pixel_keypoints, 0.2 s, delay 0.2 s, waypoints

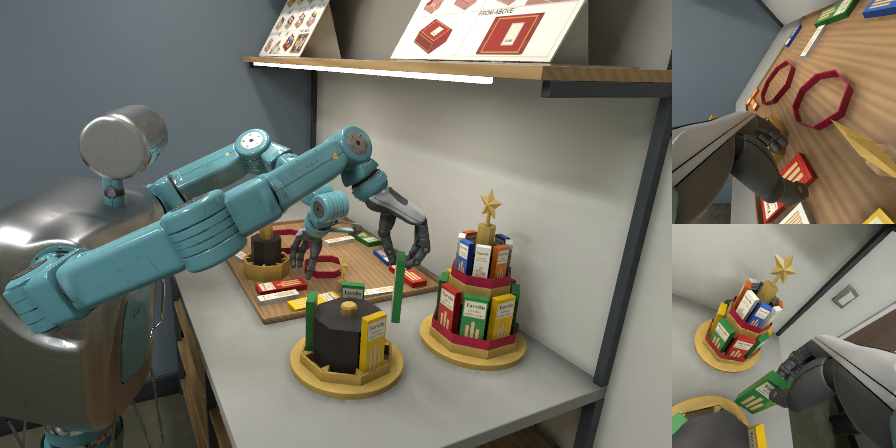R 117 63 880, -2 95 32, 99 7 -13, 11, tips 15 34 124, 22 60 125, 4 61 125. L -85 115 1253, -21 95 24, 42 30 -86, 61, tips 15 -9 124, 21 -85 126, 4 -85 126. Base. Camera 568, 3 -95 -32

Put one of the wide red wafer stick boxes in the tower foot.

R566457502556551501567553502t502511497i499494498m500496498 L475501501472577498460557504t500501500i500500500m500500500 B500500500
